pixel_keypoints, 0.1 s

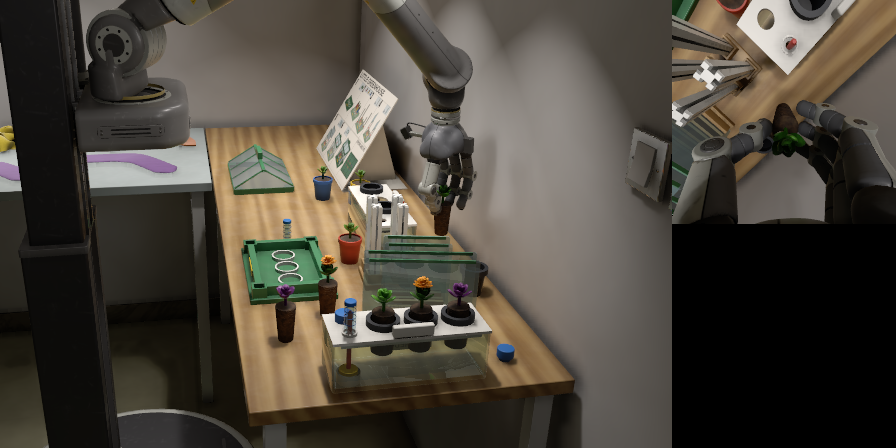R 227 -50 1627, 3 90 43, 63 -35 70, 33, tips 0 -28 175, 30 24 177, 0 29 178, -30 26 177. Base. Camera 734, 2 -93 -38

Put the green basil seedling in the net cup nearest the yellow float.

R604350496597435499606427493t500504499i500500500m500494499r500500500 B500500500
